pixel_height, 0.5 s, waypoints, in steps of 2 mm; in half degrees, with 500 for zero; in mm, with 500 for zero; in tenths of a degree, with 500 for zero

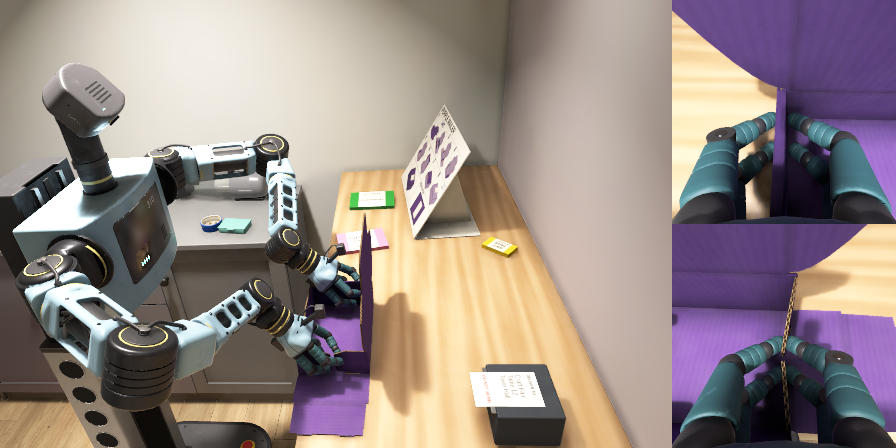R -78 763 741, 63 78 -3, -5 0 -100, 0, tips 19 -5 130, 19 7 130, -19 6 130, -19 -6 130. L -16 759 949, 73 68 -5, -8 1 -100, 7, tips 19 11 129, 19 -13 130, -19 -13 130, -19 13 128. Base. Camera 1643, -5 51 86, 100 9 0

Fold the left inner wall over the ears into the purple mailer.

R332364434500500500500t499524485i500465475m499465473r499534475 L358295440499501500493t500496498i500513495m500512495r500494498 B500500500
